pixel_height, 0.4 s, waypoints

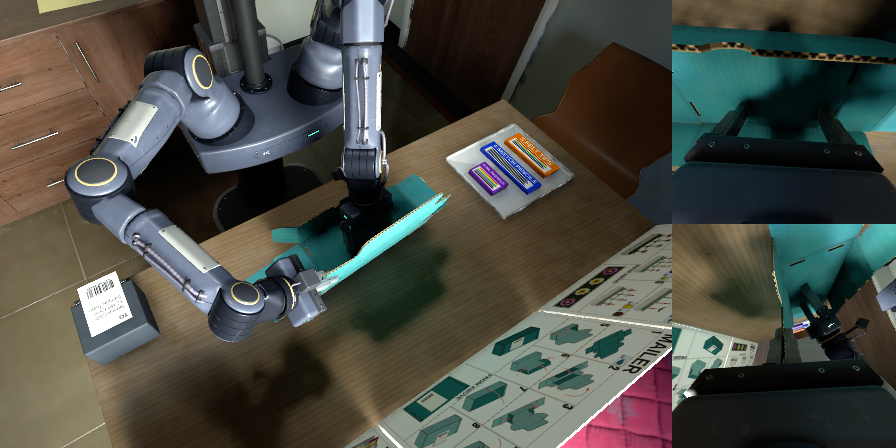R 3 714 329, 61 59 52, -50 -21 84, 3. L 96 830 487, 14 97 -21, 82 1 58, 100. Base. Camera 847, 2 85 53, 100 -2 0

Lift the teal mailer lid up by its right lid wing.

R323268139478479495497 L367238004501502500501 B500500500
